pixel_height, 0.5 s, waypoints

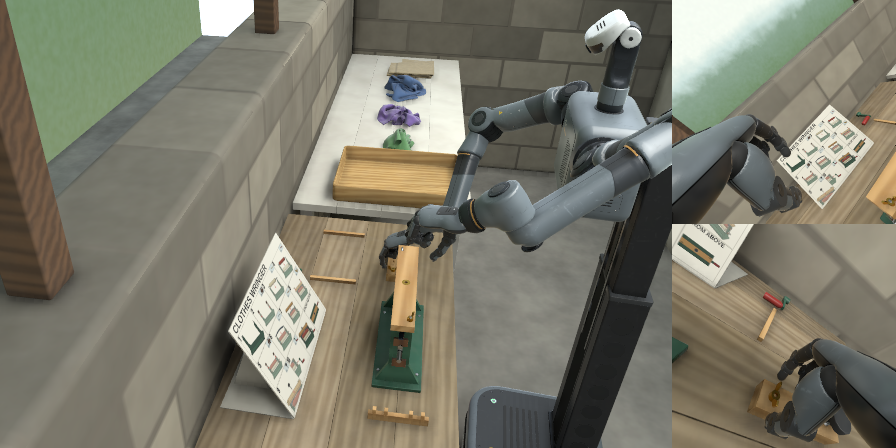R 214 1174 1622, -2 100 0, -95 -2 31, 28, tips 17 16 124, 26 77 125, 6 44 75, -13 40 66. L 194 714 1050, -25 96 13, 85 28 -44, 26, tips 16 -18 124, 26 -75 125, 6 -44 75, -13 -40 67. Base. Camera 1225, 1 53 85, 100 -2 0

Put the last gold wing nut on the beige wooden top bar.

R393264051500500499474t501511499i499488498m500500497r500500498 L421246510500500500501t500500500i500500500m500500500r500500500 B500500500
